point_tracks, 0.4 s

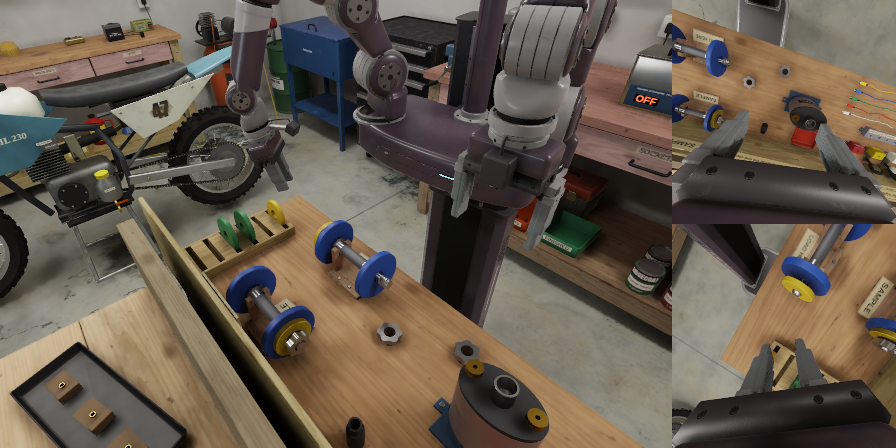R -128 -105 962, 33 76 57, -15 63 -76, 32. L 214 -4 525, 5 78 62, 71 41 -57, 94. Base. Camera 1554, -5 -78 -62
0: (262.0, 137.5, 0.894)
1: (285.7, 174.6, 0.982)
2: (280.4, 186.3, 0.942)
10: (515.6, 138.1, 0.450)
11: (536.6, 238.3, 0.492)
12: (456.4, 203.6, 0.557)
base: (0.000, 0.000, 0.000)

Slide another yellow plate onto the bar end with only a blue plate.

0: (256.1, 138.7, 0.953)
1: (279.8, 175.9, 1.032)
2: (268.7, 186.3, 0.997)
10: (515.0, 138.0, 0.450)
11: (536.2, 238.1, 0.492)
12: (456.0, 203.5, 0.557)
